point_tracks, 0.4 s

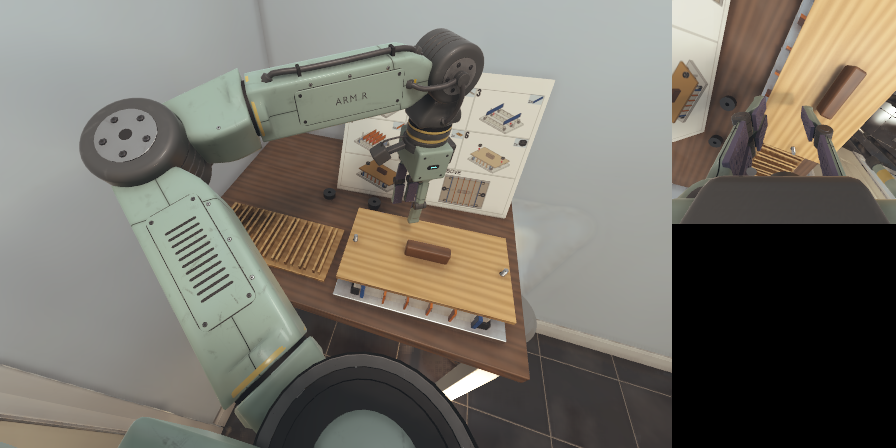R 141 -38 534, 2 65 76, 18 74 -65, 45. Base. Head 14 50. Camera 1344, 0 -65 -76
0: (421.5, 150.4, 0.443)
1: (402.3, 192.1, 0.555)
2: (414.0, 215.6, 0.513)
base: (0.000, 0.000, 0.000)
head: (0.239, 0.865)

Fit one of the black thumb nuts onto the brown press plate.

0: (404.6, 133.8, 0.475)
1: (384.5, 176.8, 0.585)
2: (403.2, 195.8, 0.548)
